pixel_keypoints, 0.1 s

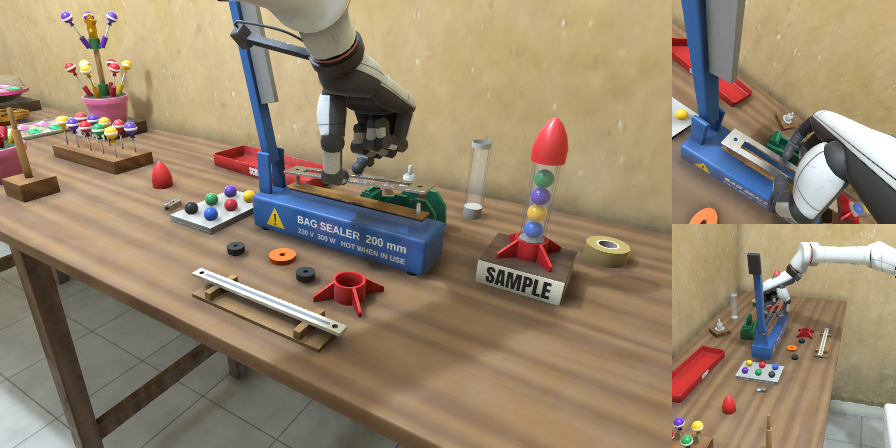R 26 -66 701, -1 91 42, 54 -35 77, 16, tips 24 39 155, 26 89 157, 9 64 90, -14 61 81, -29 56 76. Base. Camera 344, 0 -91 -42

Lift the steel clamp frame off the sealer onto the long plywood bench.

R519303492513429501520422485t501515494i502487494m500500500r500500499l501500500 B500500500
